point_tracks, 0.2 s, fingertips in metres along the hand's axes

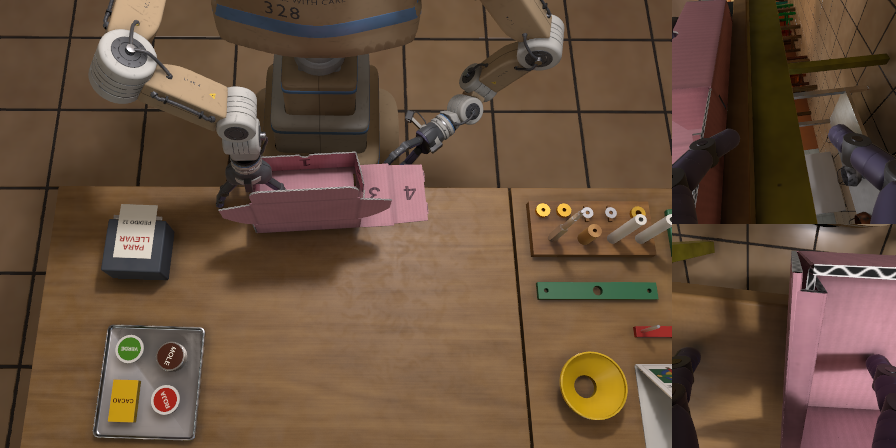R -178 -50 1365, -2 47 88, 100 -5 5, 126, tips 0 -75 146, 0 74 147. L 128 -132 1486, -78 61 -11, 9 29 95, 70, tips 0 44 146, 0 -43 146. Base. Camera 2103, 0 -31 -95
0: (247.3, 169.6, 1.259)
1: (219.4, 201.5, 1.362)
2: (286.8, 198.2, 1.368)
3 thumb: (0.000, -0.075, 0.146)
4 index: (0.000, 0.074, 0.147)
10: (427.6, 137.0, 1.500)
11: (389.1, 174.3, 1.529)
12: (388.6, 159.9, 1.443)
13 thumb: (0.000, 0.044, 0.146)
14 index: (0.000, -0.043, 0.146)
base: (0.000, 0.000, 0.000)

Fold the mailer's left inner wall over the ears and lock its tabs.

0: (250.6, 171.2, 1.269)
1: (221.2, 201.7, 1.368)
2: (284.1, 200.1, 1.382)
3 thumb: (0.000, -0.074, 0.146)
4 index: (0.000, 0.063, 0.150)
10: (425.3, 144.9, 1.493)
11: (386.3, 181.9, 1.522)
12: (386.4, 168.4, 1.435)
